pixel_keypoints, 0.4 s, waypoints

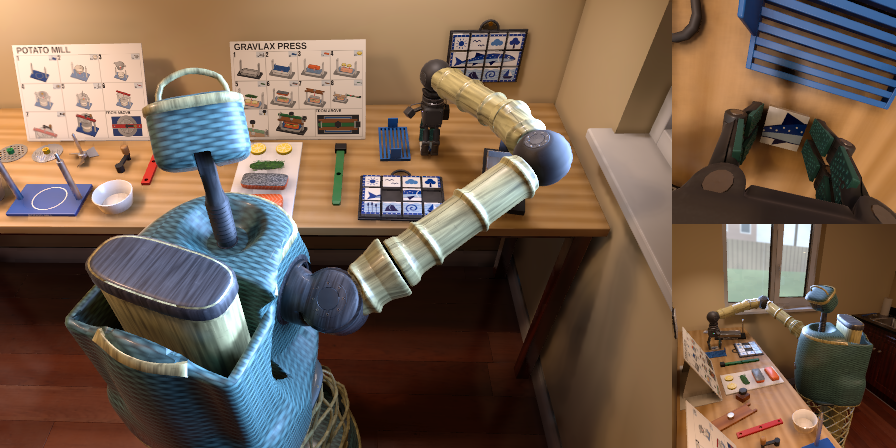R 285 -248 1608, 4 71 70, 4 -71 71, 62. Base. Camera 997, -4 -70 -71

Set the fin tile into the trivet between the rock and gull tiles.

R594329500592388505590370495
